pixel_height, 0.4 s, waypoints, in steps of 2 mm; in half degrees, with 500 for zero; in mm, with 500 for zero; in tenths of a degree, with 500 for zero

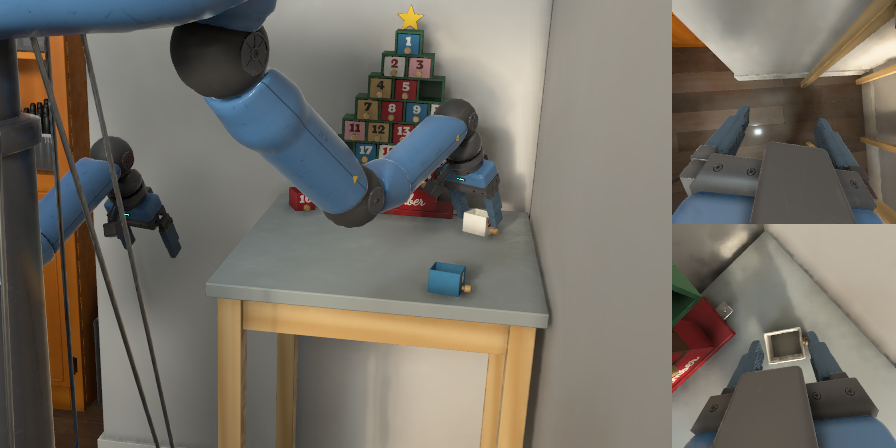R 290 462 1582, 32 87 38, 76 0 -65, 64. L -336 546 1578, 19 87 46, 92 0 -38, 94. Base. Camera 1259, 1 30 95, 100 -4 0

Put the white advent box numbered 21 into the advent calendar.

R478214398500499500481 L150244357500500500500 B500500500
